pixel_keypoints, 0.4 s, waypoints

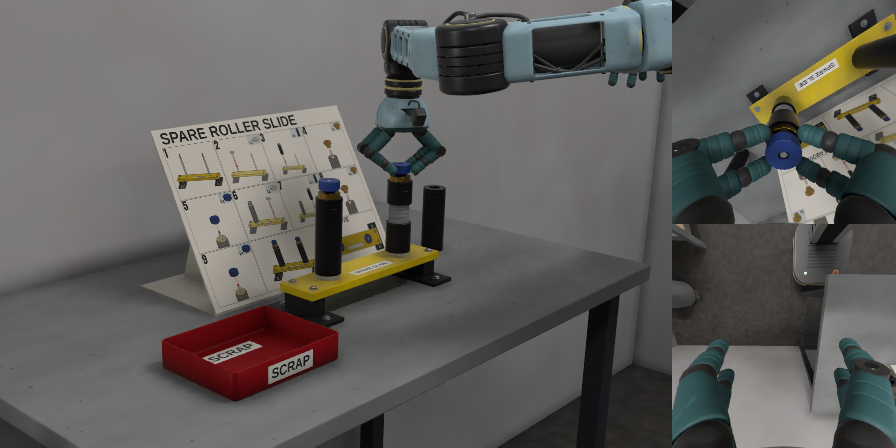R 583 -284 1845, -2 96 26, -67 19 -72, 112, tips 19 -66 131, 19 66 131, -19 66 131, -19 -66 131. L 105 -76 1564, -2 96 27, -97 5 -24, 23, tips 19 19 109, 19 -20 109, -19 -20 109, -19 19 109. Base. Camera 523, 2 -96 -27

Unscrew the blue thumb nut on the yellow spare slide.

R804186500812276500783284500 L566322500553426514573433485t500501500i500500501m500500500r500500500 B500500500
